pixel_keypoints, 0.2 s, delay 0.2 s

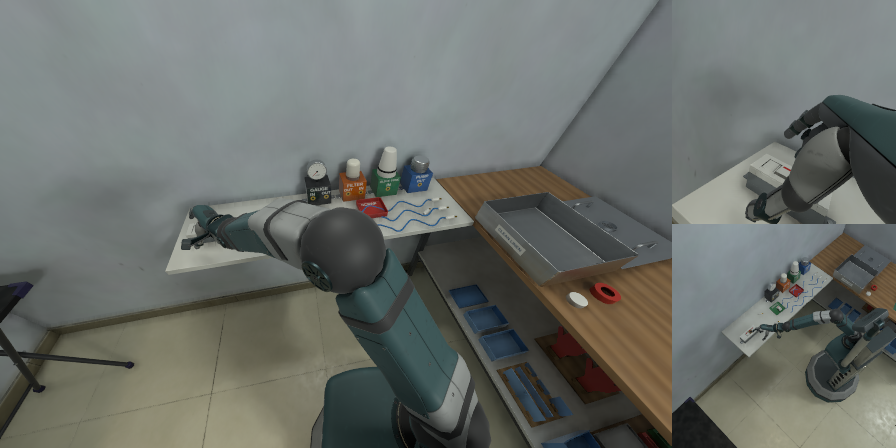R -421 19 669, -65 47 60, -36 -88 30, 57, tips 15 -3 124, 15 96 125, 6 43 74. Base. Camera 623, 0 -71 -71

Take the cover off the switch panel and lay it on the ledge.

R378458590367507565369482583t500500500i500500500m500500500 B500500500
